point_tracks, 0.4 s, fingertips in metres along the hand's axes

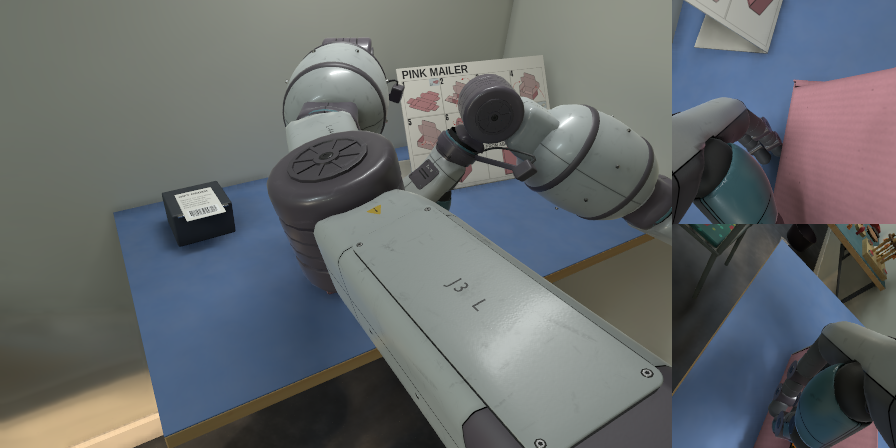R 133 32 781, 7 65 76, -93 32 -19, 0, tips 20 51 152, 31 64 155, 6 64 154. L 31 -51 892, -23 97 8, -37 -1 -93, 105, tips 21 5 153, 30 -119 155, 6 -121 155. Base. Camera 541, 0 -84 -54
0: (417.5, 192.3, 0.690)
1: (418.0, 239.6, 0.783)
2: (407.5, 243.5, 0.779)
3 thumb: (0.020, 0.051, 0.152)
4 index: (0.031, 0.064, 0.155)
5 middle: (0.006, 0.064, 0.154)
10: (365.2, 136.3, 0.882)
11: (339.2, 194.7, 0.834)
12: (361.1, 199.1, 0.950)
13 thumb: (0.021, 0.005, 0.153)
14 index: (0.030, -0.119, 0.155)
15 middle: (0.006, -0.121, 0.155)
base: (0.000, 0.000, 0.000)

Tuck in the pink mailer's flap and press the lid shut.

0: (409.7, 173.3, 0.699)
1: (415.6, 227.9, 0.782)
2: (405.2, 231.9, 0.777)
3 thumb: (0.021, 0.051, 0.151)
4 index: (0.031, 0.063, 0.154)
5 middle: (0.006, 0.063, 0.154)
10: (364.9, 136.7, 0.880)
11: (339.1, 195.4, 0.832)
12: (360.5, 199.6, 0.946)
14 index: (0.031, -0.115, 0.156)
15 middle: (0.006, -0.121, 0.154)
